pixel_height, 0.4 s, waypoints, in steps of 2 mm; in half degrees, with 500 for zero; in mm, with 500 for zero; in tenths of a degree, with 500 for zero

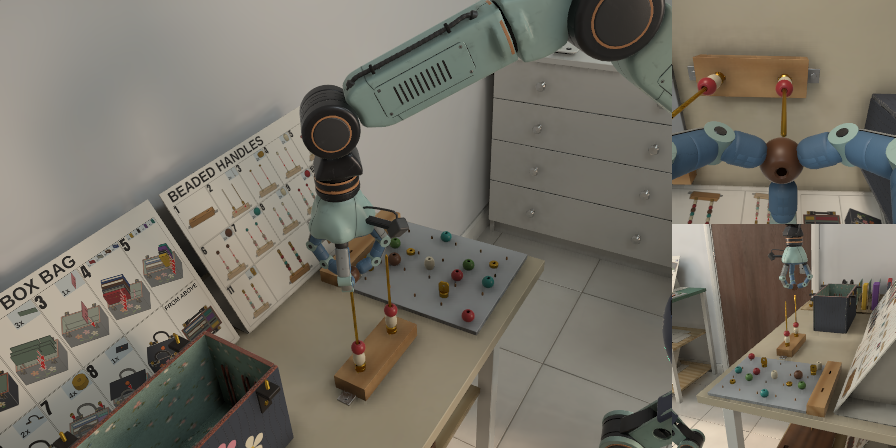R -41 588 727, 1 100 0, -90 1 -44, 22, tips 0 -20 132, 16 9 132, -16 9 132. Base. Camera 1610, -6 56 83, 99 10 0

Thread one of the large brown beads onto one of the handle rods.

R349288499500500500485t500502499i498497498m502498499
